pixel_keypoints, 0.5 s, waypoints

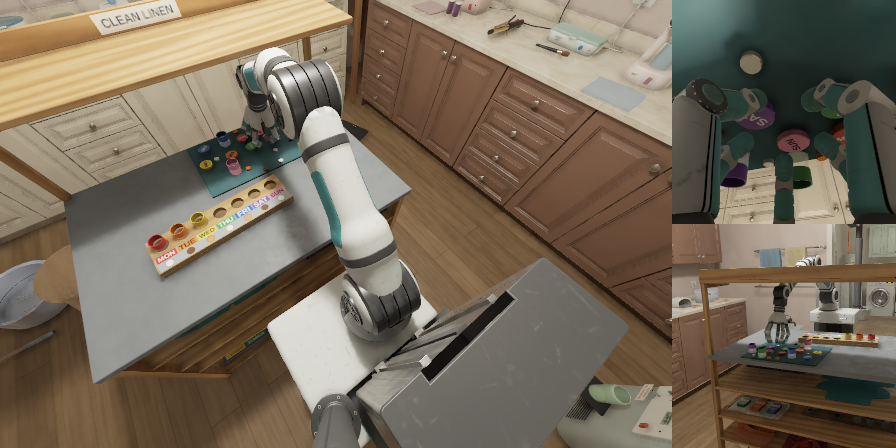R -268 -332 931, -14 29 95, -80 -60 6, 58, tips 0 -37 147, 35 -11 146, 22 30 147, -22 30 147, -35 -11 147. Base. Camera 676, 0 -52 -85

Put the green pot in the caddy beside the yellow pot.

R412305536425337547403318518t500500500i500500500m500500500r500500500l501500500
